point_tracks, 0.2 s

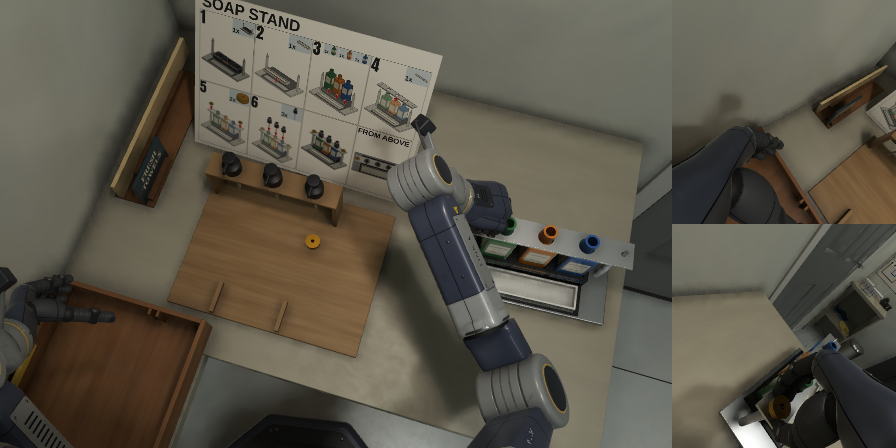R 221 -12 995, 1 35 94, 99 -14 4, 22, tips 8 29 123, 25 64 125, 7 67 125, -9 40 57, -22 40 52. L -367 110 897, 60 -2 80, 75 36 -56, 96, tips 15 12 123, 21 -106 124, 4 -106 125, -13 -107 122, -28 -104 102. Base. Camera 1072, -1 -35 -94
0: (488.0, 185.3, 0.883)
1: (458.8, 217.4, 0.994)
2: (484.3, 213.9, 0.996)
3: (0.008, 0.029, 0.123)
4: (0.025, 0.064, 0.125)
5: (0.007, 0.067, 0.125)
6: (-0.009, 0.040, 0.057)
7: (-0.022, 0.040, 0.052)
10: (-1.9, 308.9, 0.801)
11: (105.0, 315.9, 0.864)
12: (63.6, 282.0, 0.929)
13: (0.015, 0.012, 0.123)
14: (0.021, -0.106, 0.124)
15: (0.004, -0.106, 0.125)
16: (-0.013, -0.107, 0.122)
17: (-0.028, -0.104, 0.102)
base: (0.000, 0.000, 0.000)

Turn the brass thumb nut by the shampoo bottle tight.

0: (487.9, 185.2, 0.883)
1: (456.8, 217.5, 0.994)
2: (486.0, 213.5, 0.996)
3: (0.009, 0.025, 0.124)
4: (0.025, 0.067, 0.125)
5: (0.007, 0.070, 0.125)
6: (-0.010, 0.041, 0.057)
7: (-0.021, 0.040, 0.052)
10: (-1.8, 308.7, 0.801)
11: (105.1, 315.7, 0.865)
12: (63.7, 281.8, 0.929)
